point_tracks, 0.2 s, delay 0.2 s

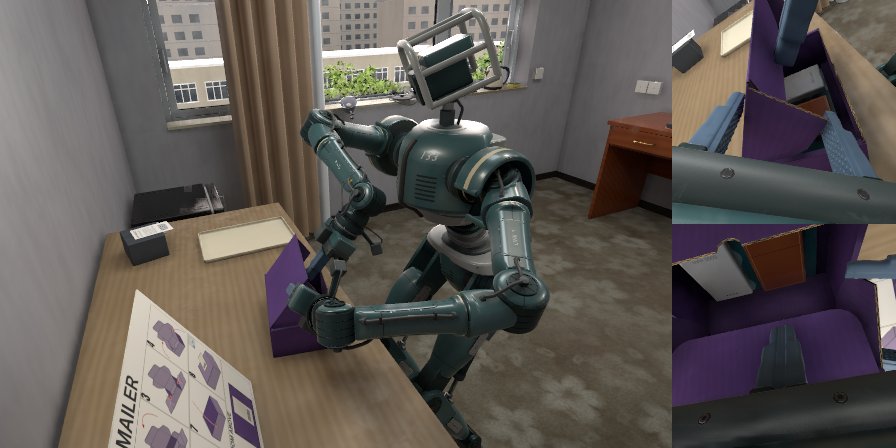R -57 109 912, -59 77 22, 21 41 -89, 0. L -58 155 857, -28 -3 96, 82 52 25, 72. Base. Camera 1437, -4 -90 -43
0: (341.7, 230.8, 0.886)
1: (308.5, 270.2, 0.921)
2: (309.9, 274.9, 0.903)
10: (321.3, 310.8, 0.741)
11: (325.4, 307.8, 0.868)
12: (288.2, 286.8, 0.845)
base: (0.000, 0.000, 0.000)

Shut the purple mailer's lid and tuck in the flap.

0: (345.6, 228.3, 0.886)
1: (315.4, 269.4, 0.925)
2: (316.9, 274.1, 0.907)
10: (293.7, 301.5, 0.727)
11: (318.8, 318.9, 0.836)
12: (285.3, 289.0, 0.852)
